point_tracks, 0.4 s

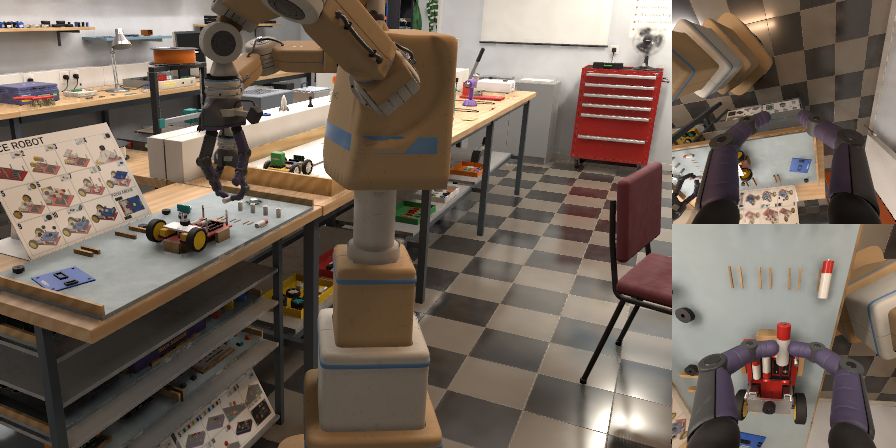R -289 -64 1735, -4 94 33, 88 19 -43, 8, tips 0 -13 130, 0 11 131. L -194 -78 1129, -1 95 32, -58 25 -77, 31, tips 0 24 146, 0 -23 147. Base. Camera 588, 2 -95 -32
0: (228.1, 156.3, 1.695)
1: (224.6, 198.5, 1.741)
2: (233.0, 200.3, 1.729)
3: (0.000, -0.013, 0.130)
4: (0.000, 0.011, 0.131)
10: (222.6, 111.2, 1.090)
11: (215.1, 182.1, 1.109)
12: (235.5, 176.4, 1.148)
13: (0.000, 0.024, 0.146)
14: (0.000, -0.023, 0.147)
base: (0.000, 0.000, 0.000)

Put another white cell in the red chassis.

0: (213.6, 167.9, 1.631)
1: (204.2, 208.4, 1.684)
2: (210.2, 211.2, 1.676)
3: (0.000, -0.008, 0.128)
4: (0.000, 0.004, 0.127)
10: (222.4, 111.2, 1.088)
11: (214.7, 182.2, 1.107)
12: (235.3, 176.4, 1.147)
14: (0.000, -0.024, 0.147)
